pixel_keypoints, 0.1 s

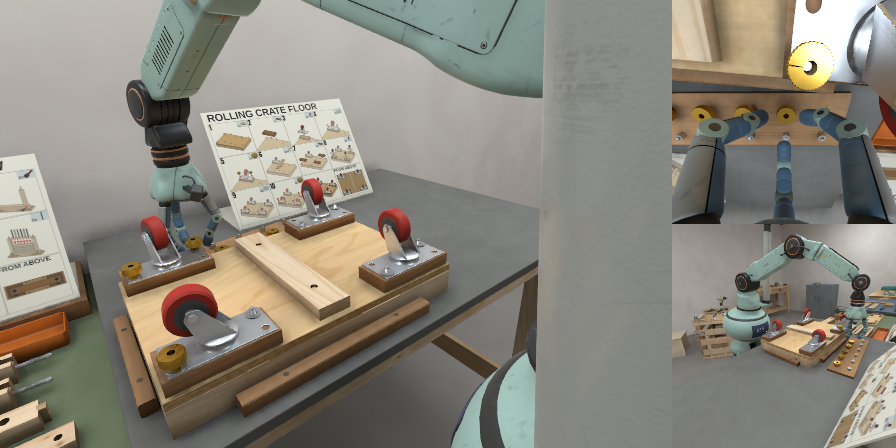R -275 32 709, 5 92 39, -98 12 -15, 41, tips 0 -29 147, 25 14 147, -25 14 147. Base. Camera 352, -5 -92 -39

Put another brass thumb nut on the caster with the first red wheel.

R341437502372525502336531500t500500500i500501500m500500500 B500500500
